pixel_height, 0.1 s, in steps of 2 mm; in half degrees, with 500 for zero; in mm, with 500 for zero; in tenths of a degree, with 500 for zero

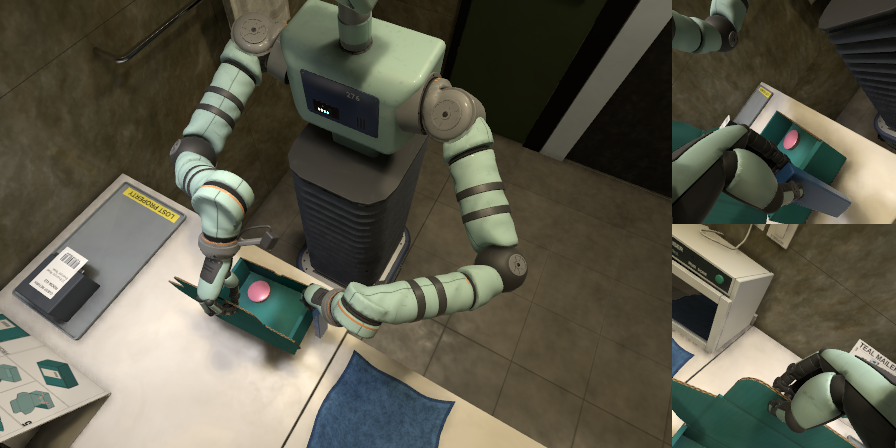R -199 663 214, 17 98 -12, -58 0 -81, 0, tips 14 35 102, 21 44 104, 4 47 105. L -51 784 241, -3 100 -6, 81 -1 -58, 9, tips 13 -28 104, 17 -49 106, 4 -50 105. Base. Camera 1757, -2 87 49, 100 2 0

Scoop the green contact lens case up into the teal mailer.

R231302550t502519490i495489495m499492497 L319308486500500500491t505472487i500519492m501509495 B500500500
